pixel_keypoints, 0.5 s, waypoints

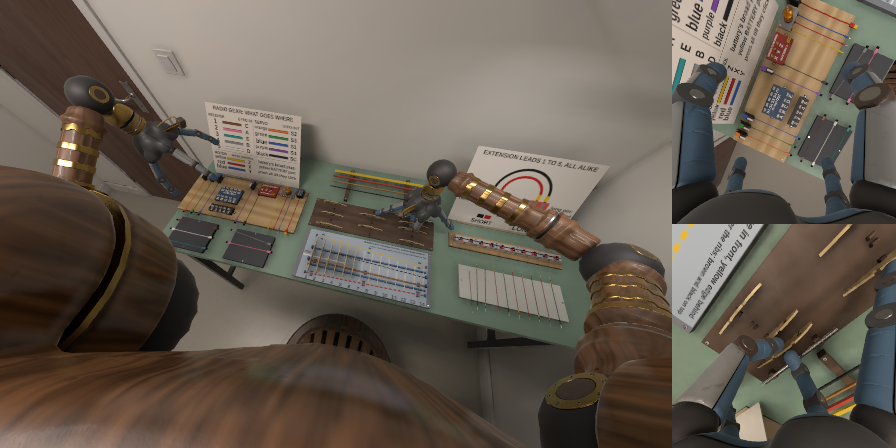R 313 -9 911, 0 50 87, 23 -84 49, 8, tips 0 -14 179, 145 0 159, 0 14 179, -144 0 159. L -488 -200 776, 31 35 88, 79 42 -45, 195, tips 0 110 179, 110 0 179, 0 -110 179, -110 0 179. Base. Camera 1635, 0 -50 -87

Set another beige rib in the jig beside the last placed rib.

R585471502575499505576494499t500504499i502500499m500497500r498500498 L325378500 B500500500
